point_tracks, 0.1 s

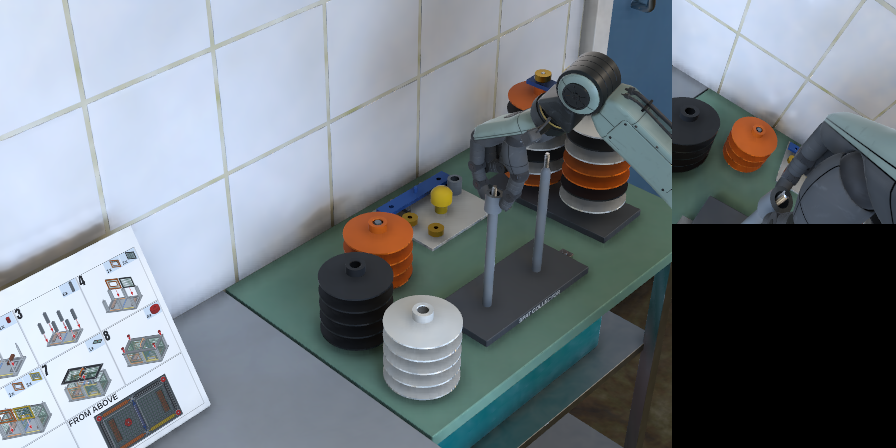R 245 -47 1716, -3 84 54, -65 -43 62, 12, tips 19 33 149, 21 73 150, 8 54 76, -14 51 68. Base. Camera 1213, -3 -81 -59
0: (502.2, 123.7, 1.650)
1: (500.9, 196.7, 1.706)
2: (485.7, 188.3, 1.725)
3: (0.019, 0.033, 0.149)
4: (0.021, 0.073, 0.150)
5: (0.008, 0.054, 0.076)
6: (-0.014, 0.051, 0.068)
base: (0.000, 0.000, 0.000)

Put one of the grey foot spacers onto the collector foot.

0: (508.5, 127.4, 1.665)
1: (497.8, 200.4, 1.716)
2: (488.3, 195.0, 1.729)
3: (0.022, 0.043, 0.146)
4: (0.022, 0.066, 0.148)
6: (-0.014, 0.052, 0.068)
